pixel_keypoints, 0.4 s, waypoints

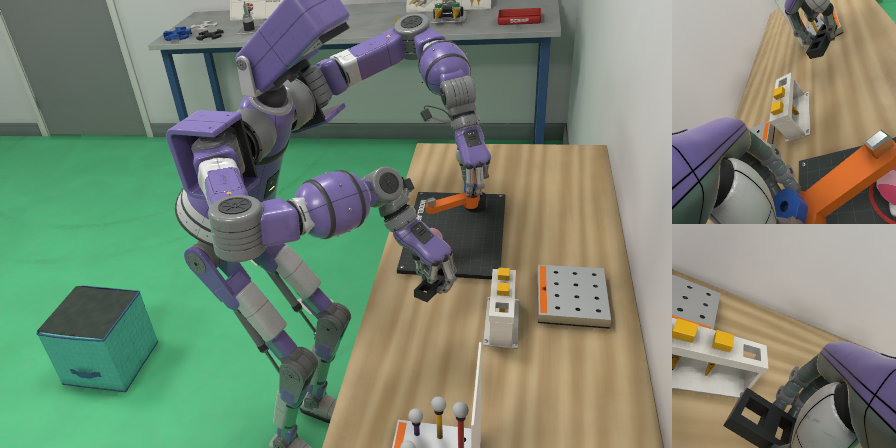R 196 114 1293, 12 83 55, 74 29 -60, 26, tips 15 26 124, 24 67 126, 6 67 125, -10 43 56. L 318 -87 1527, 15 80 58, -19 -55 81, 21, tips 15 -28 124, 25 -62 125, 7 -65 125, -11 -43 56. Base. Camera 970, -12 -83 -55

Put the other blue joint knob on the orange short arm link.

R594510500590580497603588504t502526491i498486496m500488496r500500500 L633377501635439496632448507t504461482i495520492m498520490r500500500 B500500500
